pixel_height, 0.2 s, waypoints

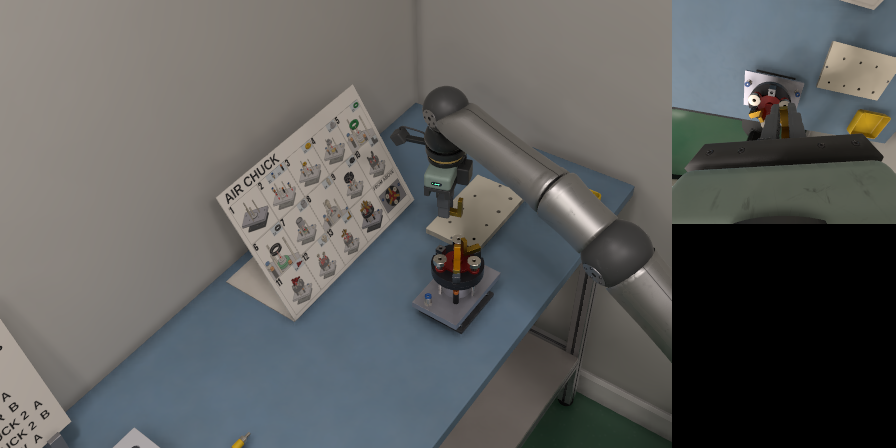R 107 1034 1083, 0 100 0, 37 0 93, 11. Base. Camera 1256, -6 70 71, 100 9 0

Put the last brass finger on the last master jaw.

R439226193500524500490 B500501500
